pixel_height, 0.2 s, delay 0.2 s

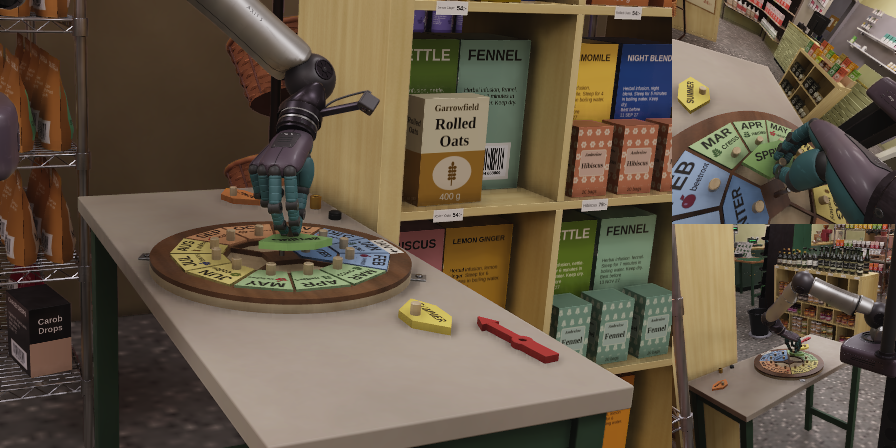R -44 362 1324, 6 99 -15, -36 -12 -92, 5, tips 16 36 124, 24 54 125, 6 57 125, -10 42 57, -22 41 51. Base. Camera 437, 1 26 97, 100 -5 0

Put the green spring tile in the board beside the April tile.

R291237056500500500495t501510497i499496498m500494497r500499500l500500500 B500500500
